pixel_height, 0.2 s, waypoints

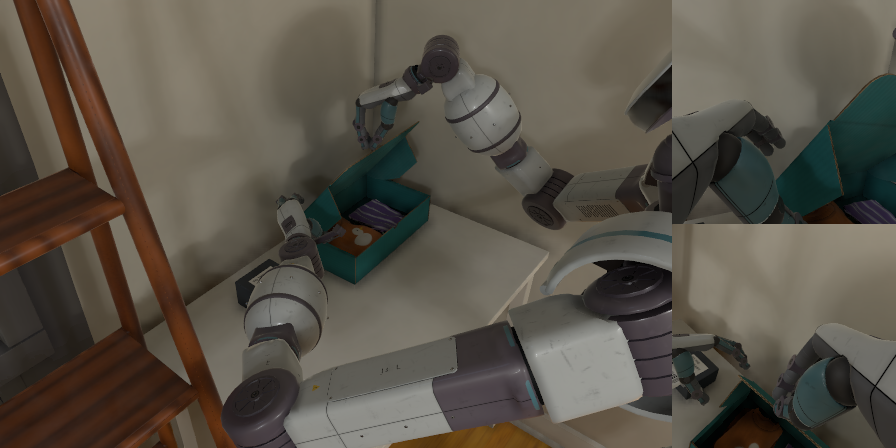R 72 631 1211, -15 99 -6, -92 -12 38, 0, tips 21 52 153, 30 66 155, 6 63 154. L -72 813 1149, 31 59 75, 63 46 -62, 99, tips 21 2 153, 30 -118 155, 6 -118 155. Base. Camera 999, -1 58 81, 100 1 0

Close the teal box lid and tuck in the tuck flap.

R360142364505488495500t500503499i500498499m500500500 L310217187498504502503t500502500i500498500m500498500
